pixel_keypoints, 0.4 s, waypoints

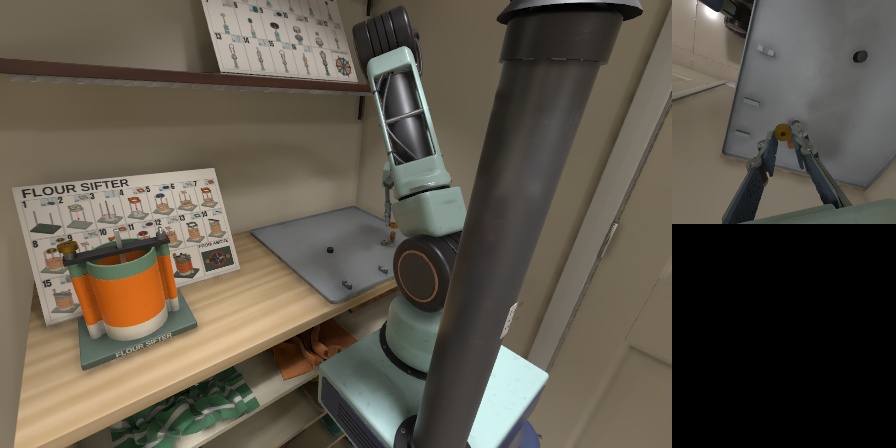R 186 -14 998, 0 82 57, -96 -15 23, 25. Base. Camera 499, 6 -91 -40

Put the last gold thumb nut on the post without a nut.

R525434405525491415518490405 B500500500
